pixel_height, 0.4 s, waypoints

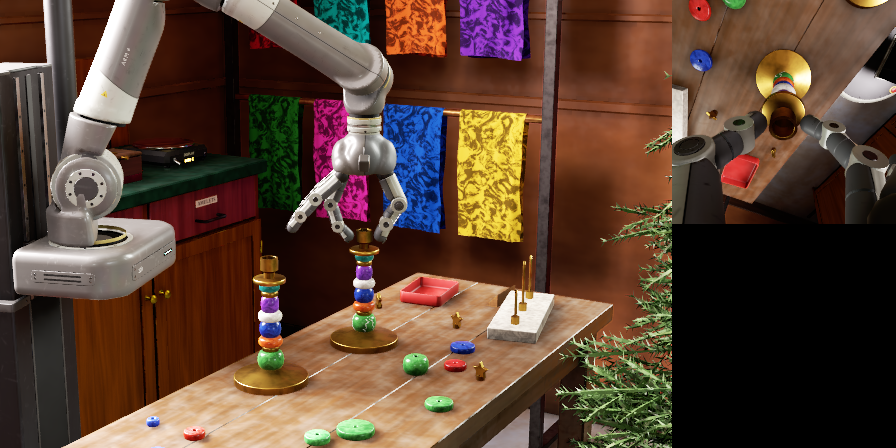R 48 458 1891, 0 100 0, -100 0 8, 35, tips 0 -30 176, 30 124 157, 0 28 178, -30 124 157. Camera 669, 0 23 97, 100 0 0

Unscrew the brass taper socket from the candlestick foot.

R363229212500500500476t500504500i500499501m500491500r500499501
